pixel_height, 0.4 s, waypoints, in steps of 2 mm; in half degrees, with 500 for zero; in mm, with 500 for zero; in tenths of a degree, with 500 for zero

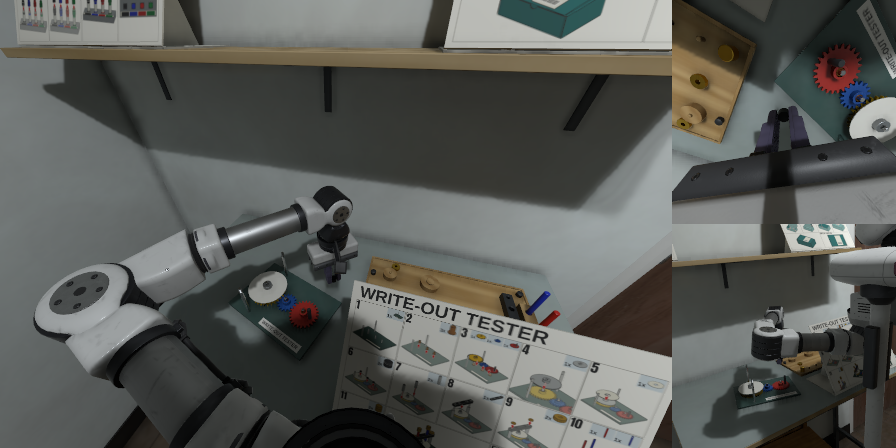R -7 483 383, 0 100 1, -91 0 -41, 15. Base. Camera 1474, 0 63 78, 100 0 0

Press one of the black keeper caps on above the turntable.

R295274497500519500485 B500500500
